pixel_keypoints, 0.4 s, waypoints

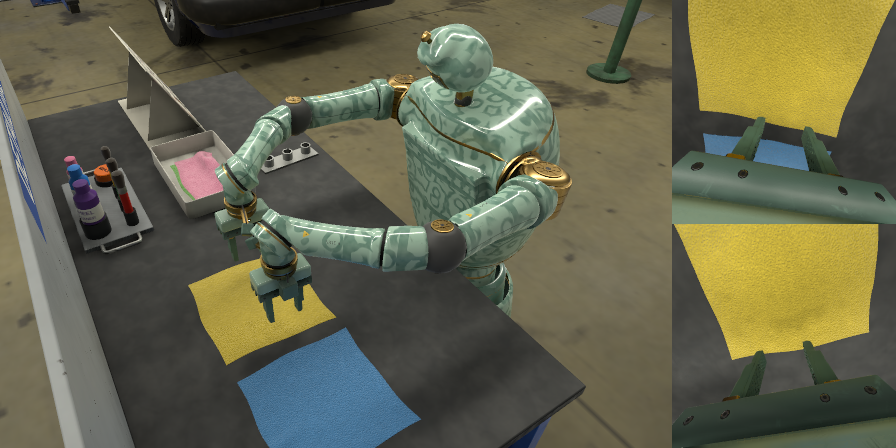R -205 61 1194, -1 76 64, -87 32 -38, 52. L -106 177 1060, 0 76 65, 87 -32 37, 52. Base. Camera 885, 0 -76 -65

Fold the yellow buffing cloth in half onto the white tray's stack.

R400507522420556520391572521 L436596525456644524425663525 B500500500
